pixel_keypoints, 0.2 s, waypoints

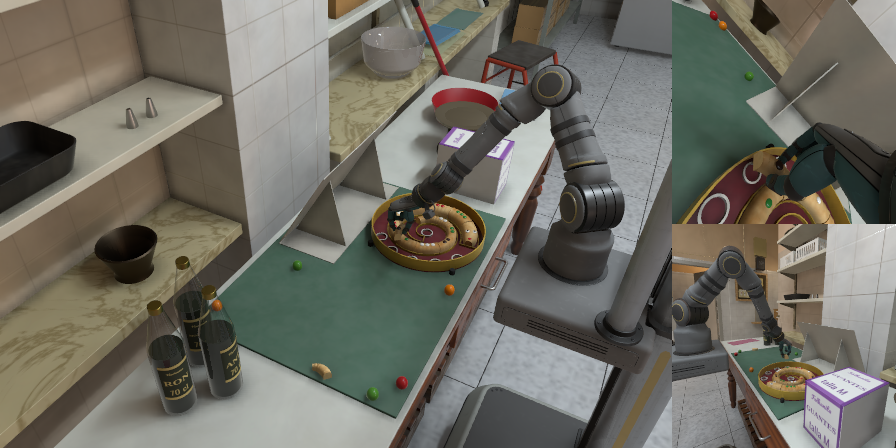R 169 14 1542, 0 79 61, -88 -29 38, 7, tips 13 25 104, 13 52 105, 6 38 53. Base. Camera 1045, 0 -79 -61

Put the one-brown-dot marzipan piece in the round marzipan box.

R572435537572490536565488534t501511496i502489496m500500500 B500500500
